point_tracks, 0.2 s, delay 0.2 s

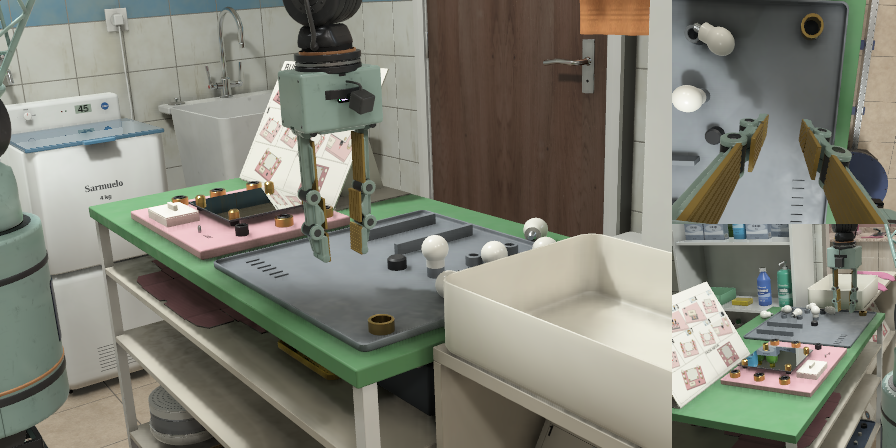R 6 21 1183, 7 96 28, -89 18 -41, 47. Base. Camera 430, -7 -96 -27
0: (333.4, 155.0, 1.149)
1: (359.7, 233.6, 1.197)
2: (317.9, 242.6, 1.169)
base: (0.000, 0.000, 0.000)

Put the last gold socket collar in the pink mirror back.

0: (358.4, 169.0, 1.058)
1: (387.2, 254.8, 1.101)
2: (340.2, 263.4, 1.079)
